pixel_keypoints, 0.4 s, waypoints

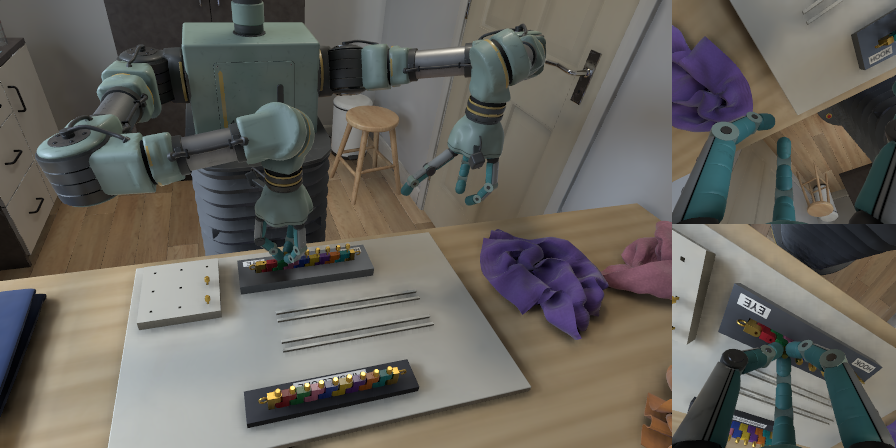R -92 52 762, -6 79 61, 97 -10 23, 4, tips 0 -10 146, 10 6 146, -9 5 146. L 232 -58 781, -6 79 62, -97 11 -23, 86, tips 0 111 126, 18 -10 146, -18 -10 147. Base. Camera 584, 6 -79 -62

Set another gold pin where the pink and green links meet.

R447461501441544500457540501t500497500i503502500m497502500 L640364500596456499648448501t500501499i501500500m499500501 B500500500
